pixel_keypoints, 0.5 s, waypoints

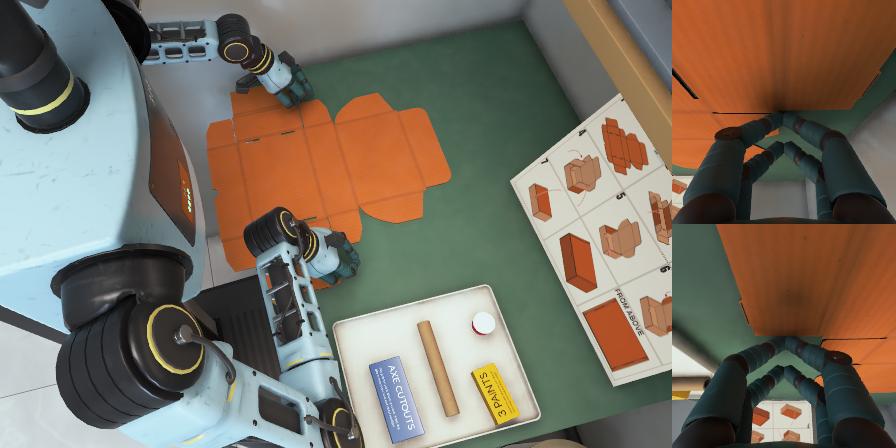R 19 73 936, 52 26 81, -23 -88 43, 0, tips 18 -4 130, 19 7 131, -19 5 130, -19 -5 130. L -76 -292 1114, 52 26 81, -23 -88 42, 0, tips 18 5 131, 19 -7 130, -19 -6 130, -19 6 130. Base. Camera 901, -4 -43 -90

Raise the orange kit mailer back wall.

R474544496511572496509558496t500510495i500485492m500485493r500515493 L432271497464306497466316497t500498499i500502499m500502499r500498499 B500500500
